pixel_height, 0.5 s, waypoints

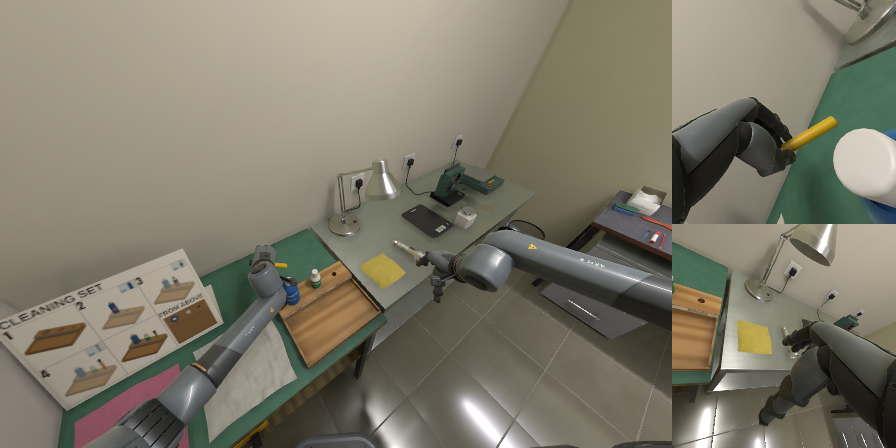R 273 562 370, 0 100 0, -5 0 100, 96, tips 17 -13 122, 29 106 123, 6 107 125, -18 107 121. L -260 664 505, -40 87 30, 4 34 -94, 11, tips 17 -32 123, 25 -60 125, 6 -60 124, -14 -59 121. Camera 803, 0 68 73, 100 0 0

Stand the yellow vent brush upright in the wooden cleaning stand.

R429278241500499500500 L290256170510538550489t503471487i498520491m500506497r501506498
